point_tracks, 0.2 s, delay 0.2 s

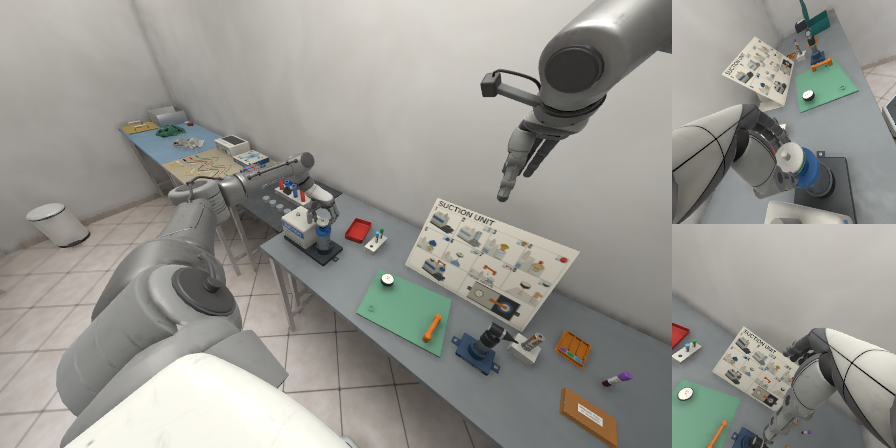R 325 -84 427, 0 76 65, 65 -49 58, 104, tips 9 -10 133, 25 112 135, 7 113 135, -11 113 131. L -49 -13 886, -1 78 62, -98 -12 15, 40, tips 14 -21 134, 26 -78 135, 7 -75 134, -11 -47 60. Base. Camera 743, 0 -76 -65
0: (543.1, 110.5, 0.350)
1: (498.1, 192.2, 0.392)
2: (511.6, 167.6, 0.463)
3: (0.009, -0.010, 0.133)
4: (0.025, 0.112, 0.135)
5: (0.007, 0.113, 0.135)
6: (-0.011, 0.113, 0.131)
10: (321.6, 193.4, 0.812)
11: (315.2, 218.7, 0.891)
12: (329.9, 220.5, 0.882)
13: (0.014, -0.021, 0.134)
14: (0.026, -0.078, 0.135)
15: (0.007, -0.075, 0.134)
16: (-0.011, -0.047, 0.060)
base: (0.000, 0.000, 0.000)

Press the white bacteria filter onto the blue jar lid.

0: (540.5, 110.4, 0.354)
1: (496.4, 191.4, 0.395)
2: (510.0, 167.1, 0.467)
10: (321.4, 192.6, 0.812)
11: (316.6, 218.4, 0.889)
12: (327.6, 219.9, 0.882)
13: (0.020, -0.071, 0.113)
14: (0.022, -0.052, 0.127)
15: (0.006, -0.054, 0.125)
